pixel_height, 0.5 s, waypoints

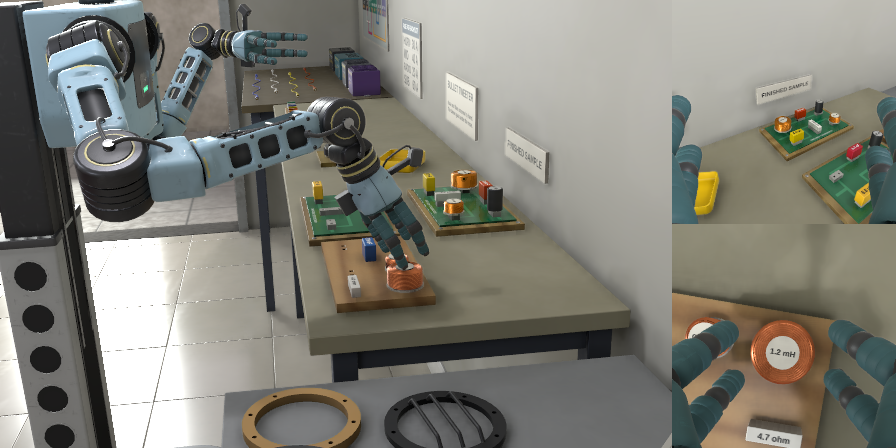R 81 403 1101, 42 90 12, 27 0 -96, 55, tips 19 -36 131, 19 36 131, -19 36 131, -19 -36 131. L -118 171 1785, 88 7 -47, -47 1 -88, 112, tips 19 66 131, 19 -66 131, -19 -66 131, -19 66 131. Base. Camera 483, -1 31 95, 100 5 0

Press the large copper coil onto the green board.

R402247076500500500501t500500500i500500500m500500500r500500500 L286048312500500500500 B500500500
